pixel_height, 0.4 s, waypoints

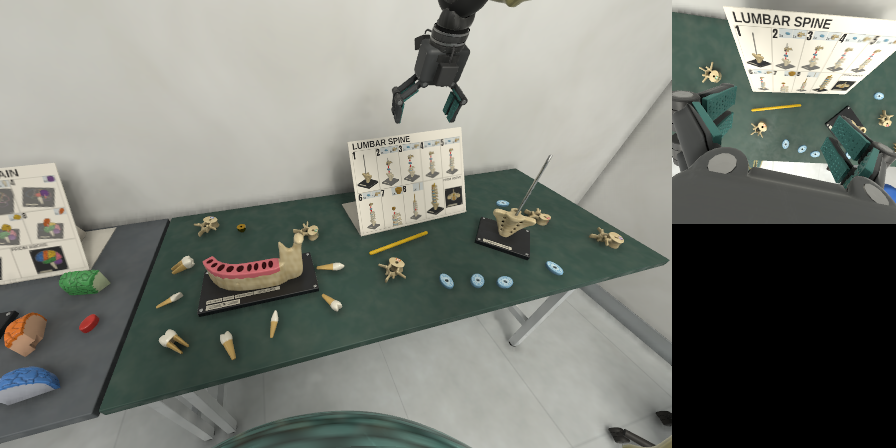R 200 189 610, -3 96 27, 100 1 7, 112. Base. Head -6 40. Camera 573, 0 65 76, 100 0 0

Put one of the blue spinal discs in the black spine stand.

R470109383510502500500 B500500500
